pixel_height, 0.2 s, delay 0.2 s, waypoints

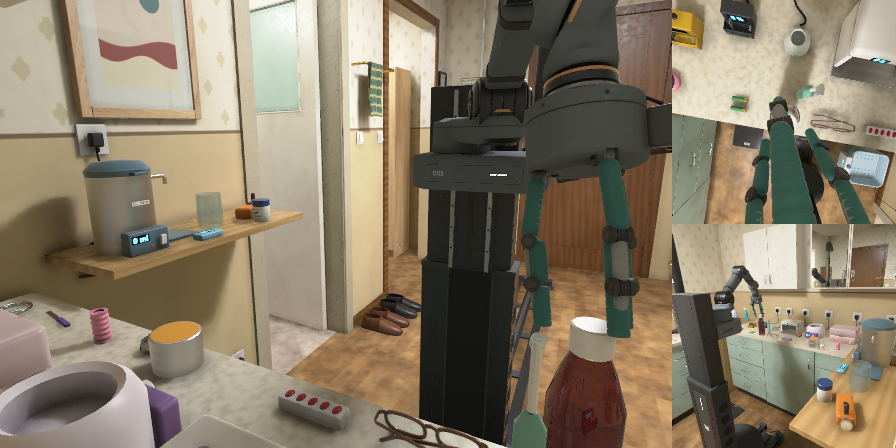R 228 169 353, -4 94 -33, -91 -17 -37, 67. Camera 378, -1 22 98, 100 2 0

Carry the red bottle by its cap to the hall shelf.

R592322204499500500500
